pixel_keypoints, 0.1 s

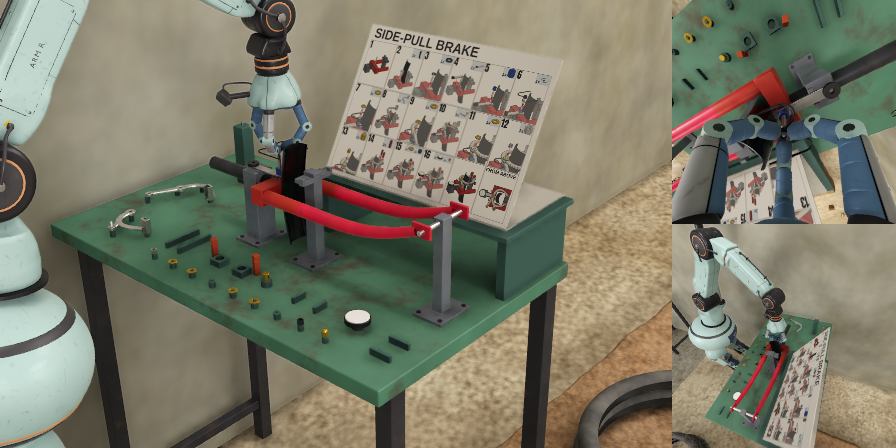R -104 -130 1744, 5 90 43, 21 -43 88, 10, tips 0 -13 132, 11 6 132, -11 6 132. Base. Camera 826, -3 -90 -43

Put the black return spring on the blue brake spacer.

R437300501441398503443392499t500504497i493496495m508495495
